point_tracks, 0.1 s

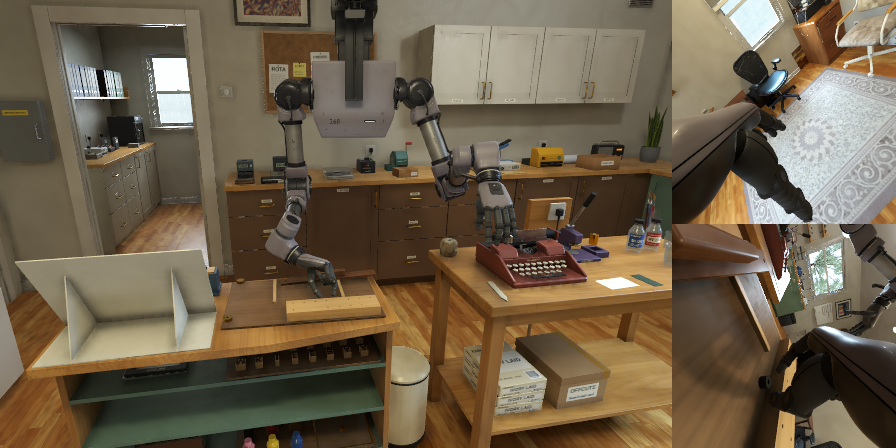R -30 217 1262, 27 91 -30, 96 -25 10, 14, tips 15 26 124, 22 67 125, 5 43 74, -11 40 66, -27 38 59. L 404 25 1088, 1 95 30, 2 -30 95, 96, tips 15 12 123, 26 -105 124, 5 -106 125, -16 -106 122, -40 -102 103. Base. Camera 1478, -1 -95 -30
0: (315.7, 256.3, 1.298)
1: (320.2, 293.7, 1.260)
2: (330.7, 290.8, 1.263)
3: (0.015, 0.026, 0.124)
4: (0.022, 0.067, 0.125)
5: (0.005, 0.043, 0.074)
6: (-0.011, 0.040, 0.066)
7: (-0.027, 0.038, 0.059)
10: (489.3, 188.7, 1.052)
11: (477.6, 225.6, 1.143)
12: (491.9, 239.4, 1.032)
13: (0.015, 0.012, 0.123)
14: (0.026, -0.105, 0.124)
15: (0.005, -0.106, 0.125)
16: (-0.016, -0.106, 0.122)
17: (-0.040, -0.102, 0.103)
base: (0.000, 0.000, 0.000)

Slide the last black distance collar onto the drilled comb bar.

0: (316.2, 260.4, 1.304)
1: (321.5, 297.5, 1.266)
2: (330.4, 295.0, 1.269)
3: (0.015, 0.031, 0.124)
4: (0.022, 0.063, 0.125)
10: (489.3, 188.7, 1.052)
11: (477.6, 225.7, 1.143)
12: (491.9, 239.4, 1.032)
